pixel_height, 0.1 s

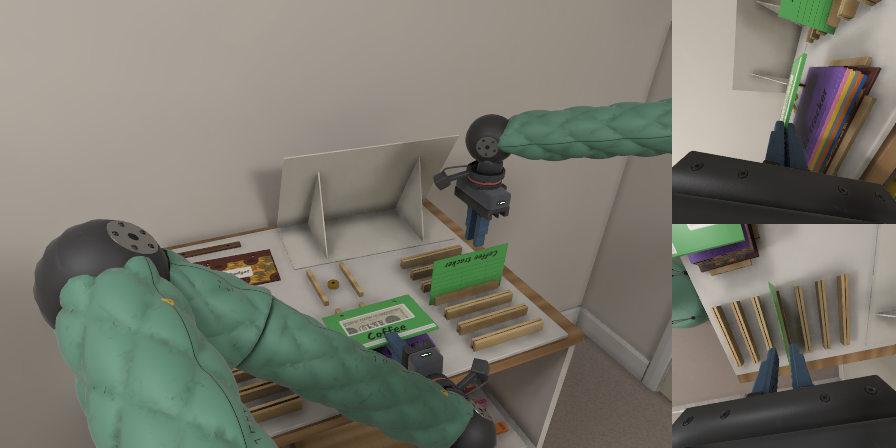R 275 543 846, 0 100 0, -37 0 93, 16. L 94 617 631, -36 9 93, 4 100 -8, 3. Base. Camera 702, 0 52 86, 100 1 0

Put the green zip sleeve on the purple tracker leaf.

R474237156 L392341085500500500497
